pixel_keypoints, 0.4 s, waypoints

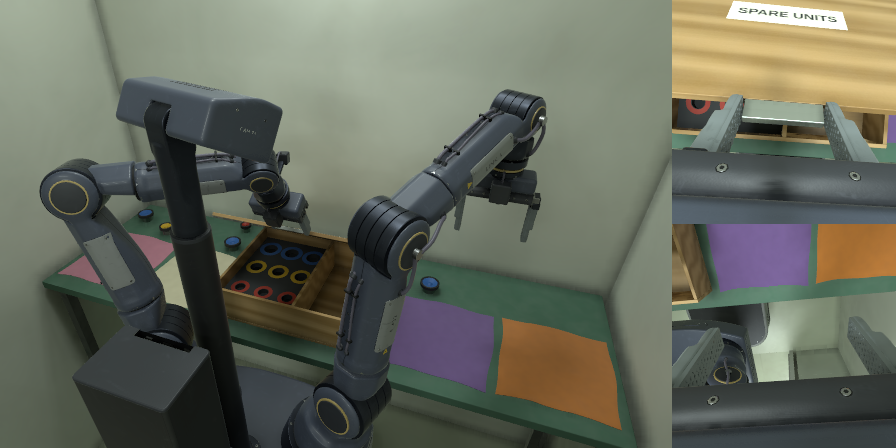R 295 8 837, 0 84 54, 94 18 -28, 110. L -104 5 1002, 17 48 86, 94 18 -28, 70. Base. Camera 846, 0 -84 -54

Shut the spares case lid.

R665420500618496500688515500 L436498504466546500433536498 B500500500
